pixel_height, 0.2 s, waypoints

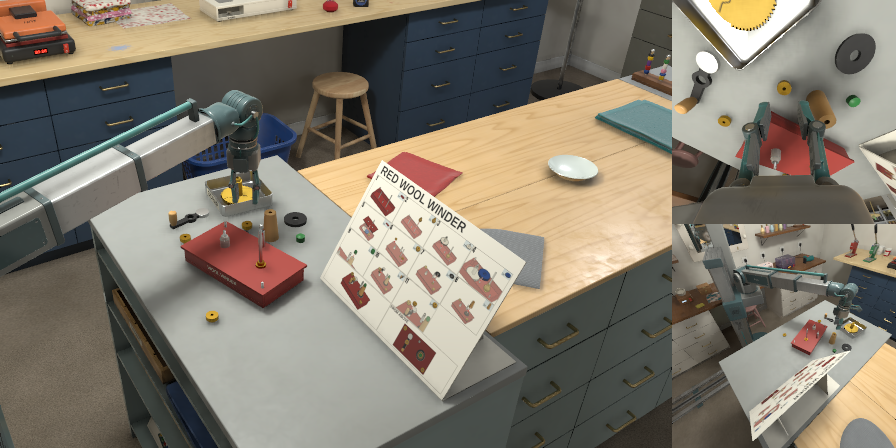R -186 892 1433, 0 100 0, 100 0 -7, 35. Base. Camera 986, 2 56 83, 100 -4 0

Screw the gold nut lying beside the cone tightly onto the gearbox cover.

R245205066 B500500500
